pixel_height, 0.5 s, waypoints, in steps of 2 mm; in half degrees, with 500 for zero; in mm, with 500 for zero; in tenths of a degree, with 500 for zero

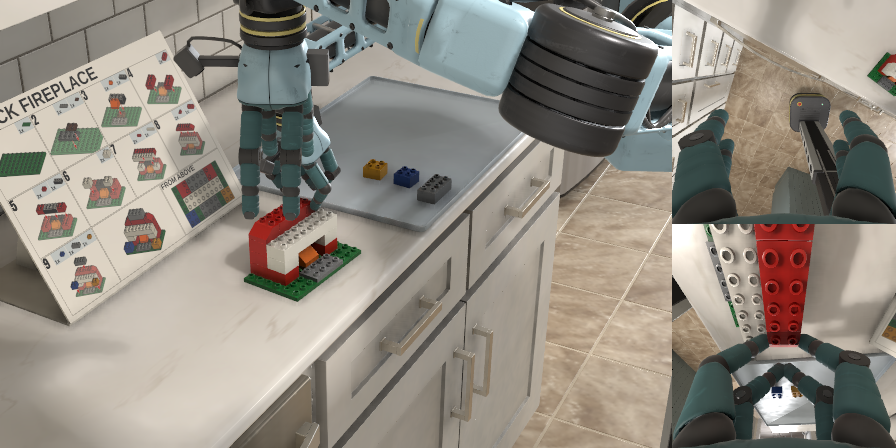R -48 723 1412, 15 96 25, -83 -2 56, 25, tips 19 -21 130, 19 20 130, -19 4 130, -19 -5 130. L -60 452 923, 0 100 0, 8 0 100, 112, tips 19 66 131, 19 -66 131, -19 -66 131, -19 66 131. Base. Camera 1726, -1 48 88, 100 1 0

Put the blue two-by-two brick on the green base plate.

R309191501500500500521t500490501i500510500m500465473r500536473 L278172637500500500500 B500500500
